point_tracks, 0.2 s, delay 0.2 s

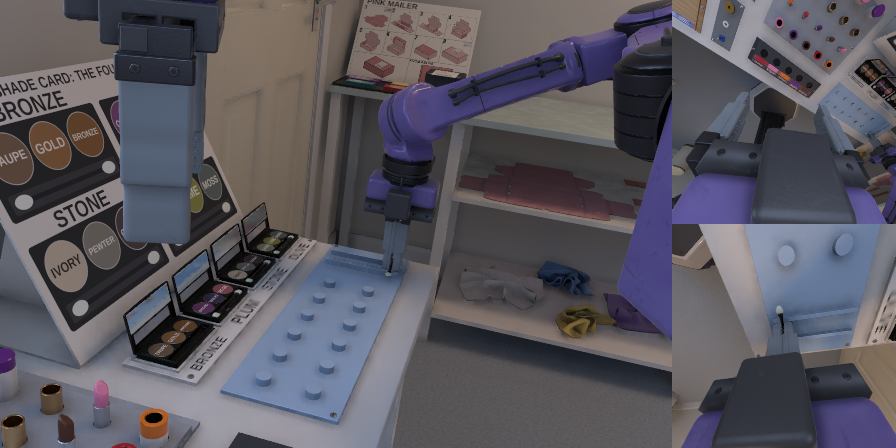R 82 51 948, -10 92 37, -96 -18 19, 3. L -87 -24 345, -10 92 37, -13 -38 92, 94. Base. Camera 409, 10 -92 -37
0: (403.7, 179.2, 0.904)
1: (399.8, 259.6, 0.946)
2: (384.2, 256.5, 0.950)
10: (170.9, -70.8, 0.300)
11: (178.4, 148.2, 0.397)
12: (155.1, 218.8, 0.292)
base: (0.000, 0.000, 0.000)

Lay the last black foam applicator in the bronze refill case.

0: (394.1, 172.1, 0.882)
1: (389.5, 254.5, 0.925)
2: (375.6, 251.8, 0.928)
10: (171.1, -70.7, 0.300)
11: (178.5, 148.1, 0.397)
12: (155.4, 218.7, 0.293)
